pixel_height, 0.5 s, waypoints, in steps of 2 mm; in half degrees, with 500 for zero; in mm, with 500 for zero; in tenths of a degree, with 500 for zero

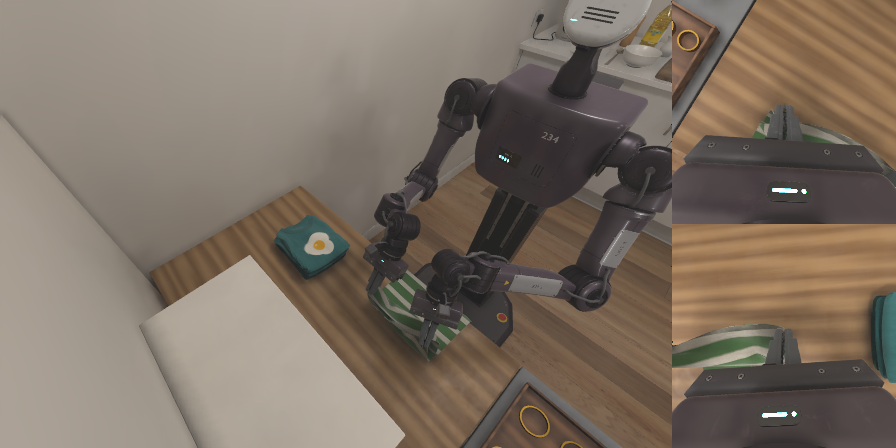R 78 794 456, -36 87 -34, -66 2 75, 2. L 199 795 309, -20 87 -45, -92 -1 40, 3. Base. Camera 1725, -2 75 66, 100 3 0

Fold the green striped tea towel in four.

R378276479493500509498 L433328477490510504499 B500500500
